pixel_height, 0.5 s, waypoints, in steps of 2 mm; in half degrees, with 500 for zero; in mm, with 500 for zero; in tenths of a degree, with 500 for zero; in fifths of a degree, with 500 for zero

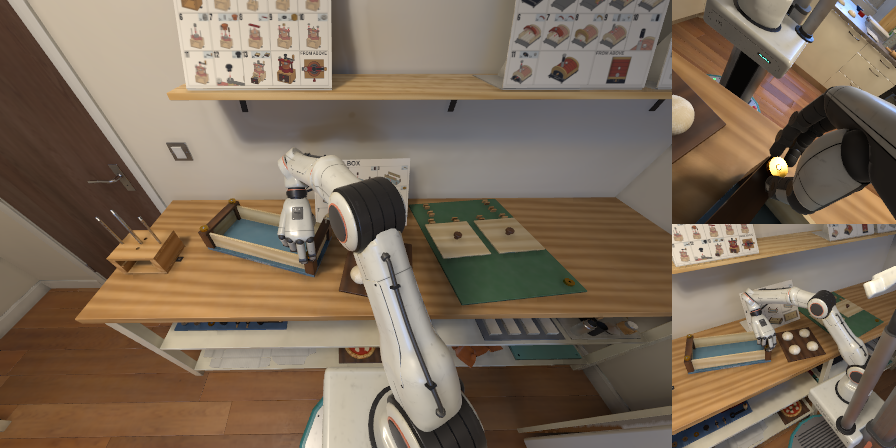R -93 606 489, 2 100 0, 5 0 -100, 23, tips 21 44 177, 34 89 179, 8 88 178, -14 61 79, -31 59 72. Base. Head 0 44. Camera 1615, 0 70 72, 100 0 0

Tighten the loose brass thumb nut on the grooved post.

R307249508499395501507t500497500i500505500m500505500r500499505l500499505 B500500500 E503500
